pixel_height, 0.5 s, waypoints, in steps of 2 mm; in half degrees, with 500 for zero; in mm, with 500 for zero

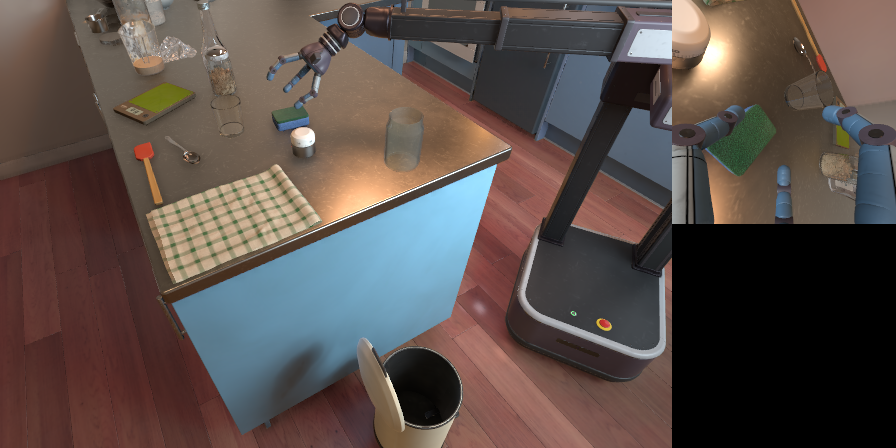R -151 539 1065, -74 60 -30, -60 -40 69, 97, tips 0 -57 147, 49 28 147, -49 28 147. Camera 1552, -2 71 71, 100 3 0

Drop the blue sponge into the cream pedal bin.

R287110475500500500501t500500500i500500500m500500500
